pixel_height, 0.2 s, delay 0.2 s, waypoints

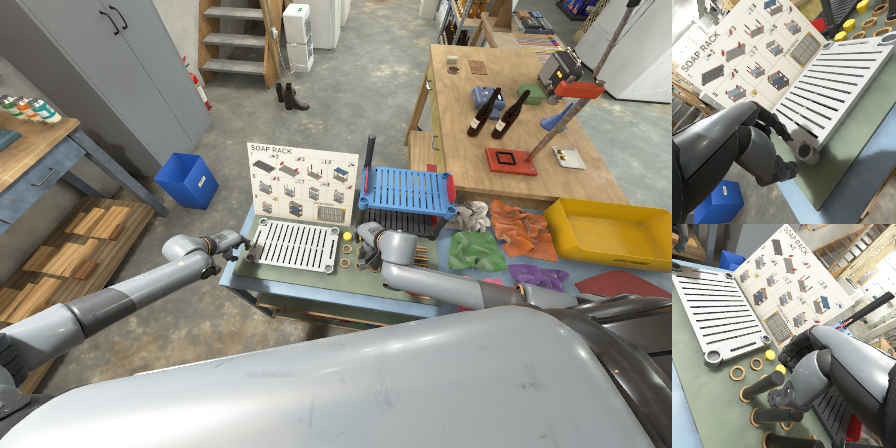R 91 666 316, 0 100 -1, -37 1 93, 45, tips 17 16 124, 26 77 125, 6 78 125, -13 40 66. L -340 749 336, -1 100 0, -48 0 -88, 19, tips 16 -22 123, 26 -71 125, 6 -44 75, -13 -40 66. Base. Head -10 59. Camera 856, 0 86 52, 100 0 0

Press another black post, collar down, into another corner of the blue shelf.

R363247177501501500492t500505500i500495500m500495500r500500500 L239251107500500500501t500500500i500499500m500500500r500500500 B500500500 E501500
